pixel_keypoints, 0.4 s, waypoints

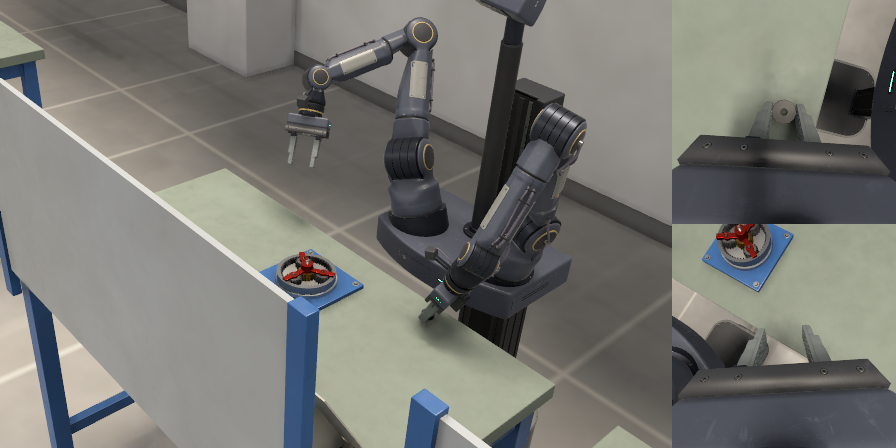R -90 -164 2187, -18 98 -4, -97 -17 16, 48. L 216 206 1930, -40 59 70, 61 -40 68, 30. Base. Camera 1208, 5 -84 -53

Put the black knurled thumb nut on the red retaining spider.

R473340500 L617580496594619491589625501
